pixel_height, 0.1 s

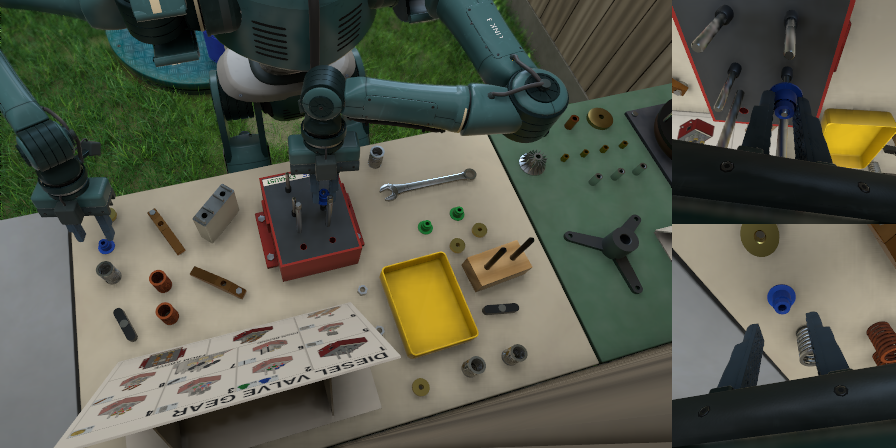R -395 822 361, 1 97 -25, 100 0 7, 41. L 19 746 411, 4 96 -26, 99 -1 10, 19. Base. Camera 881, 5 90 43, 100 -5 0

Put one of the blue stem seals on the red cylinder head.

R094232059 L323196127500500500490
